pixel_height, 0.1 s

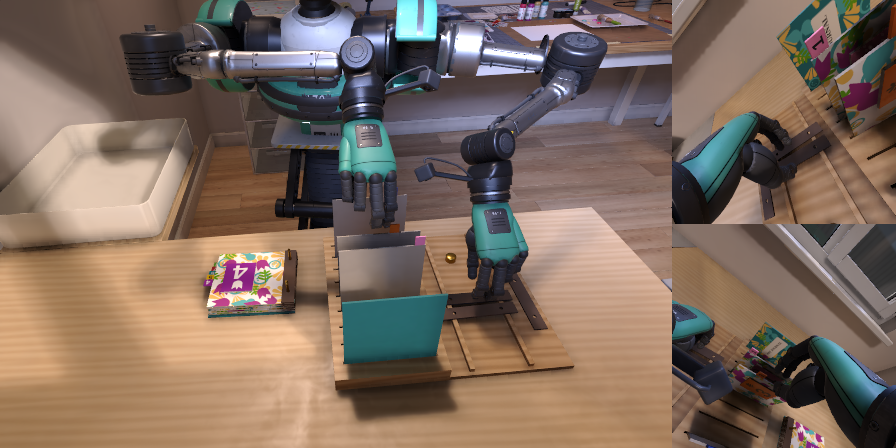R 51 376 473, 1 99 -12, 7 -12 -99, 11, tips 15 34 124, 24 60 125, 6 60 125, -10 40 66, -21 39 60. L 219 513 458, 0 100 0, -8 0 100, 27, tips 15 -26 124, 24 -68 125, 6 -68 125, -10 -40 66, -21 -39 59. Base. Camera 570, -2 64 77, 100 3 0

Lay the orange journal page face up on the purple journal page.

R378218186500500500499t500500500i500500500m500500500r500500500l501500500 L475284049500500500501t499501500m500500500r500500500l500500500 B500500500
